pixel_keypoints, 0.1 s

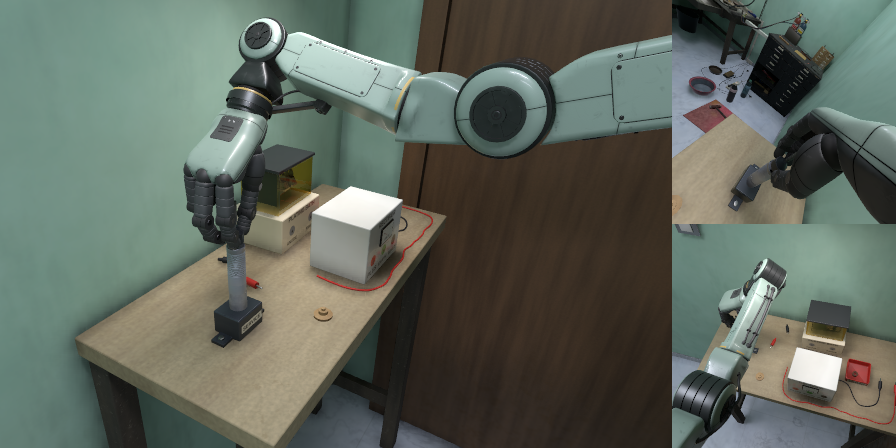R -145 9 653, -7 89 45, -42 39 -82, 17, tips 20 37 148, 31 73 150, 8 73 149, -13 49 79. Camera 484, 6 -89 -45

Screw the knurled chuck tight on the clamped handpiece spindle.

R395388501406502497390515505t500498500i500499500m500496500r500500500
